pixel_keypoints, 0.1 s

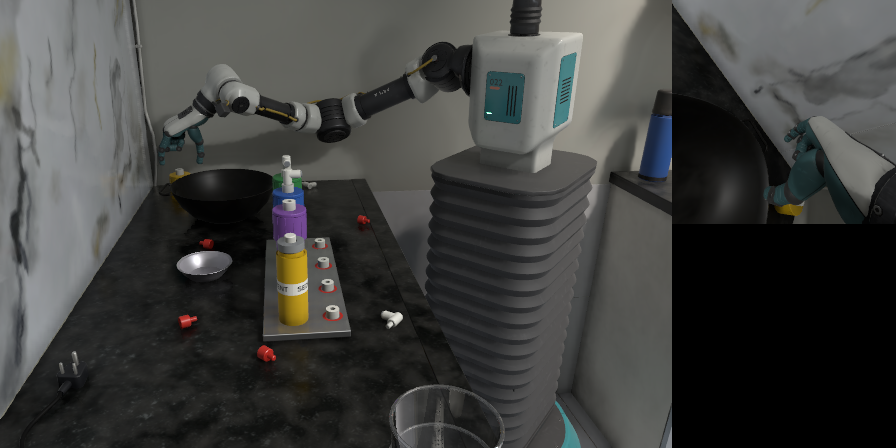R -388 -161 1391, -14 83 54, -94 7 -34, 51, tips 15 2 124, 15 92 126, 7 44 74, -10 41 65, -21 39 60. Base. Camera 503, 0 -93 -37

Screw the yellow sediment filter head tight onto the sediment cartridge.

R341329551357396536332396552t500500500i500500500m500500500r500500500l500500500
